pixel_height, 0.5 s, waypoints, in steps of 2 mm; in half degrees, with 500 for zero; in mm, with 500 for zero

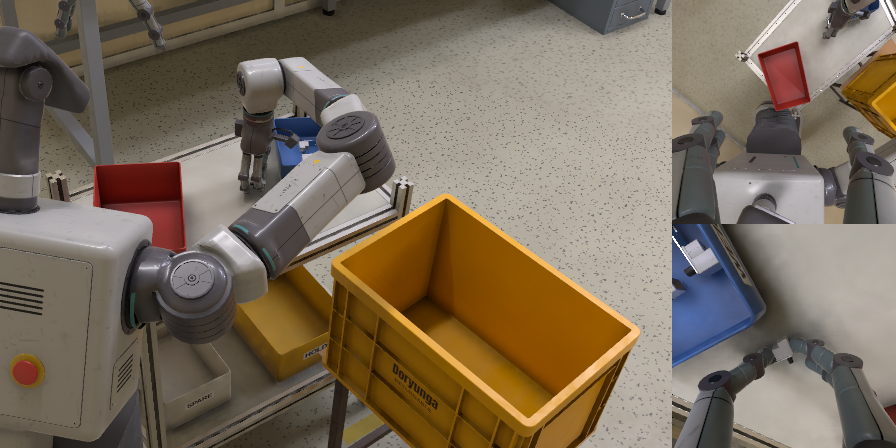R -71 1200 1419, 0 100 -2, -25 -2 -97, 25, tips 0 -19 147, 12 14 147, -12 31 146. L -285 746 1201, 0 100 0, 99 0 -16, 126, tips 0 75 145, 12 -74 147, -12 -74 147. Camera 1879, 5 68 73, 100 -7 0

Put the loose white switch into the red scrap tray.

R256176341500500500497t500502500i500498500m500500500 L110032566
